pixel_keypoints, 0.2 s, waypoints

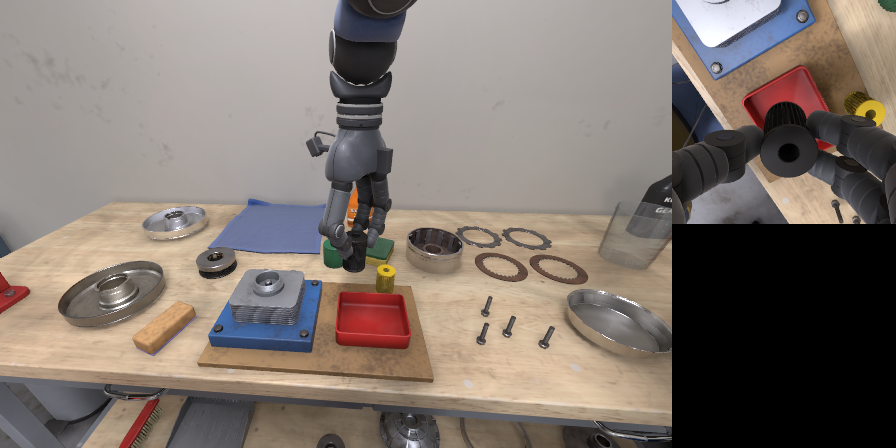R 30 26 446, 0 88 47, 60 -38 71, 28, tips 0 -25 175, 15 25 177, -15 25 177. Camera 432, 0 -88 -47

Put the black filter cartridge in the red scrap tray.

R541449530532557538541543513t500522491i500482494m500483494
